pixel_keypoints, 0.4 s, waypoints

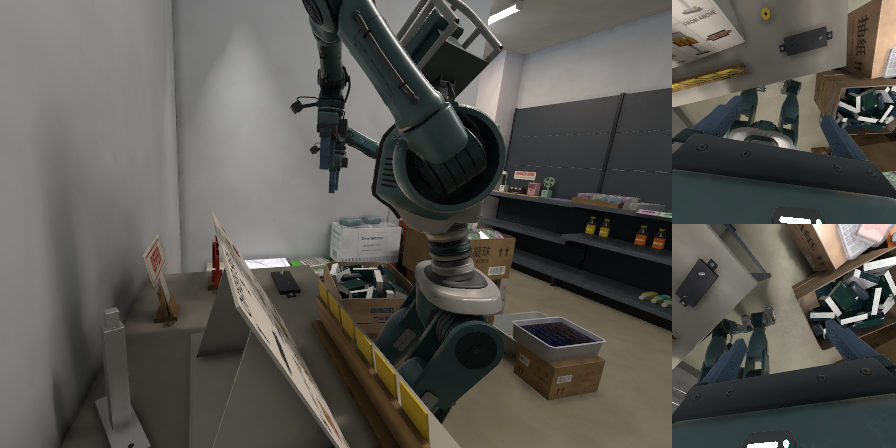R -9 -130 1123, -7 98 20, 9 -20 98, 110. L -23 -154 795, -7 98 20, 9 -20 98, 110. Base. Camera 377, 7 -98 -20

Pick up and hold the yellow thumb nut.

R490400482486453501491449464 L493337500 B501499500
